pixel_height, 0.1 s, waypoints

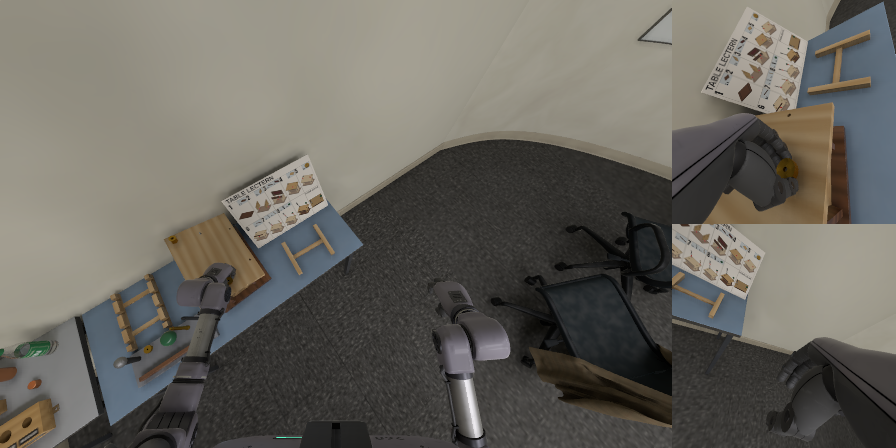R 305 721 54, 12 99 -6, -8 7 99, 40, tips 15 19 124, 23 74 125, 5 74 125, -11 40 66, -27 38 59. L -419 889 136, -20 97 -17, -16 -20 -97, 20, tips 16 -30 124, 22 -67 125, 5 -64 124, -12 -42 56, -28 -40 51. Base. Head 0 67. Camera 1074, 0 92 39, 100 0 0

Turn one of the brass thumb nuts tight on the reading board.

R435299353499500500501t500500500i500500500m500500500r500500500l500500500 L228280183497518497486t505457476i498522492m500520490r500500499l500499499 B500500500 E501500
